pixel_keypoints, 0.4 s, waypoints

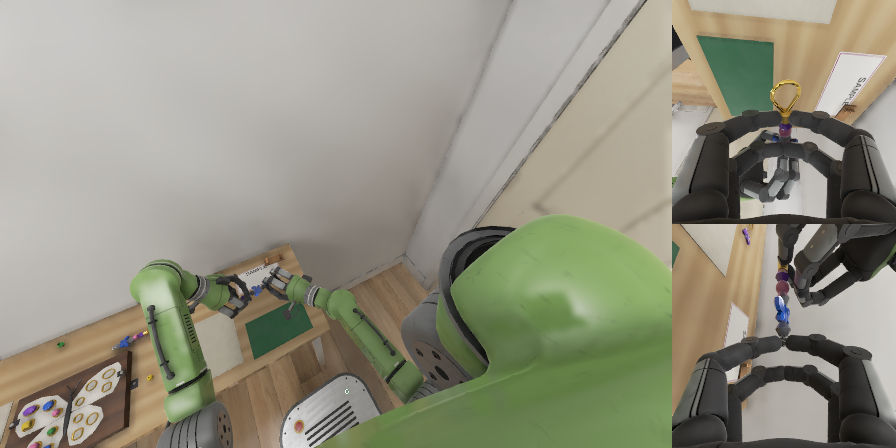R -218 180 723, -92 -19 35, -11 -71 -69, 3, tips 18 -9 131, 18 9 130, -18 5 129, -18 -5 129. L -280 222 683, 37 40 84, -52 -65 55, 6, tips 19 12 131, 18 -10 131, -18 -6 130, -18 6 130. Base. Camera 800, 0 -65 -76

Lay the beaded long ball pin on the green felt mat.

R459585470433587498432582514t501513491i500480487m500482488r500518487 L376598501408604497409610505t499484489i497523484m500520486r500480486 B500500500
